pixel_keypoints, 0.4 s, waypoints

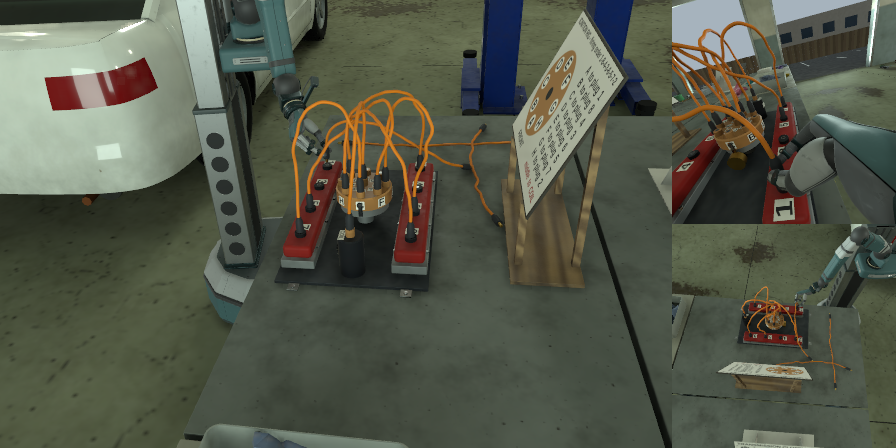R -31 -190 1575, 75 66 -1, -49 53 -69, 4, tips 15 32 124, 16 58 125, 6 45 63. Base. Camera 1660, -7 -83 -55

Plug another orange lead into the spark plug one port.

R453349504489391499486396503t502513496i503486495m500500500
